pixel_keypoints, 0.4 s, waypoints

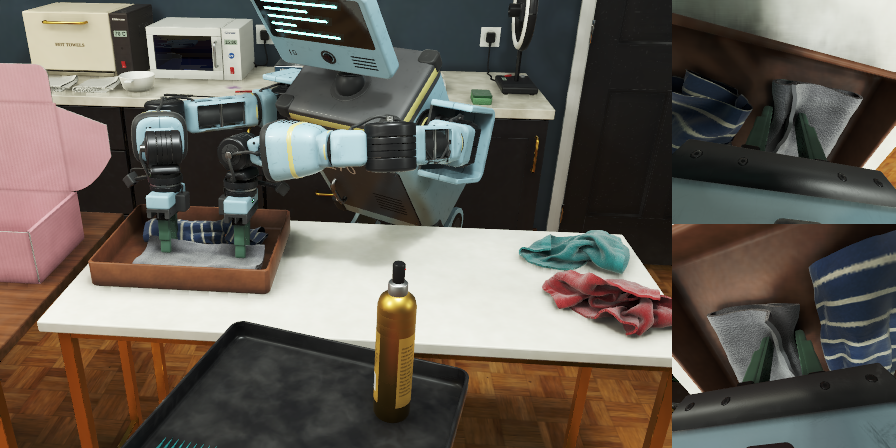R -356 41 1412, -2 95 32, 10 -32 94, 31. L -196 52 1393, -2 95 32, -9 31 -95, 31. Base. Camera 1477, 1 -90 -43

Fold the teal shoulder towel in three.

R330441500331527503339513503 L405448499405536504410521503 B500500500
